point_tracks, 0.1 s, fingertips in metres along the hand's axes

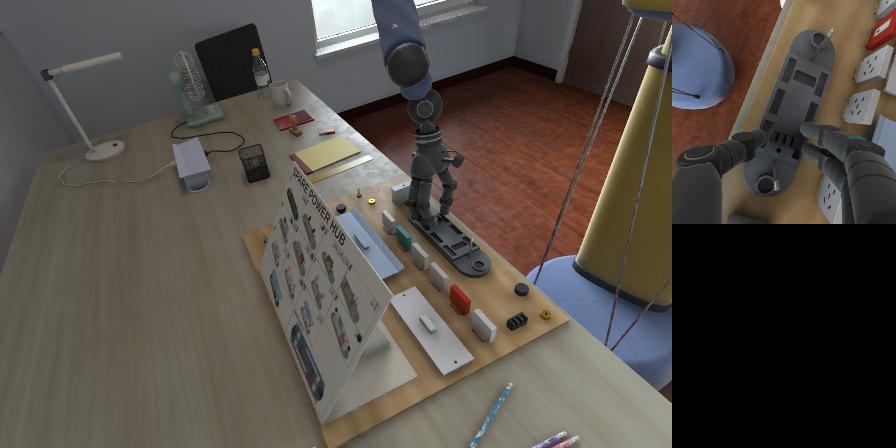R 250 -28 980, 20 89 41, -75 40 -52, 46, tips 0 -35 177, 15 31 178, -15 36 178. Camera 707, -13 -75 -65
0: (430.1, 166.3, 0.931)
1: (442.8, 206.9, 0.997)
2: (426.4, 217.1, 0.963)
3 thumb: (0.000, -0.035, 0.177)
4 index: (0.015, 0.031, 0.178)
5 middle: (-0.015, 0.036, 0.178)

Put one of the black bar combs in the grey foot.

0: (434.4, 158.2, 0.899)
1: (447.7, 200.1, 0.967)
2: (430.1, 211.2, 0.931)
3 thumb: (0.000, -0.039, 0.178)
5 middle: (-0.015, 0.032, 0.178)
